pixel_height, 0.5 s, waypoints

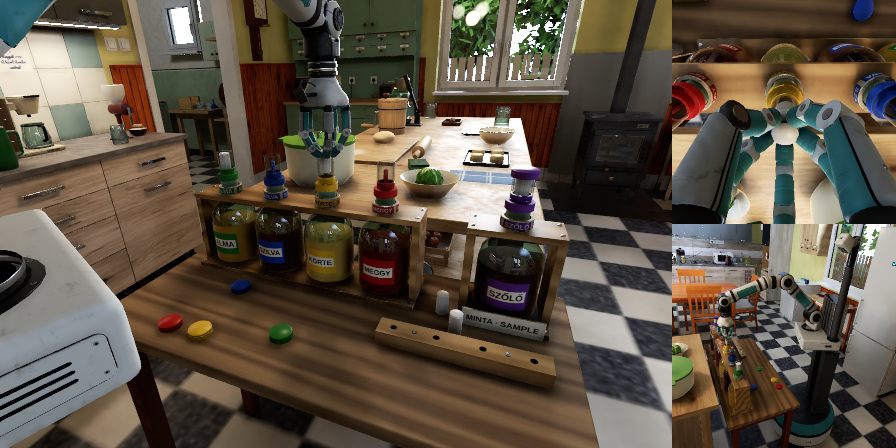R -29 167 794, -1 100 -4, -21 3 98, 20, tips 0 -17 146, 17 -6 146, 11 15 147, -10 15 146, -16 -5 147. Base. Camera 491, -1 40 92, 100 3 0

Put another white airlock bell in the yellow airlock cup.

R324146332500500500505t500498499i502500500m502502500r498502500l498500500 B500500500
